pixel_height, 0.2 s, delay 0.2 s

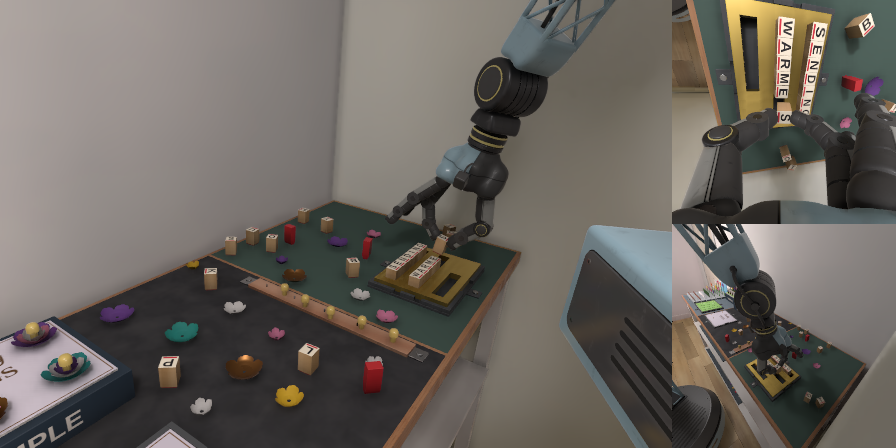R 226 314 761, -19 97 12, -82 -22 52, 14, tips 0 -20 175, 30 99 175, 0 17 177, -30 98 175. Base. Camera 394, 2 37 93, 100 -6 0

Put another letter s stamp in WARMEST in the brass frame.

R443242062498500499487t500516493i500500500m500474488r500500500 B500500500
